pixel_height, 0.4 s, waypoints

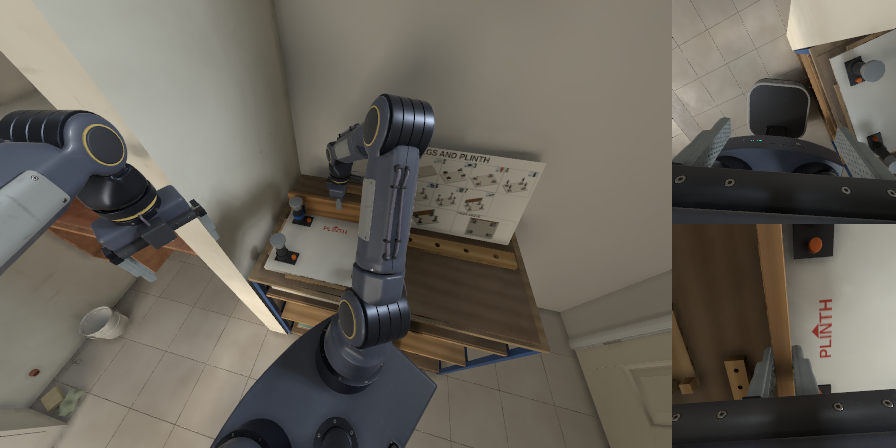R 15 615 570, 0 100 0, -24 0 -97, 16. L -284 361 213, 0 100 0, 69 0 73, 110. Base. Head -46 52. Camera 727, 0 79 61, 100 0 0

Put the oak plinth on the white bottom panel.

R339204110500500500518 L182251366500500500500 B500500500 E500500
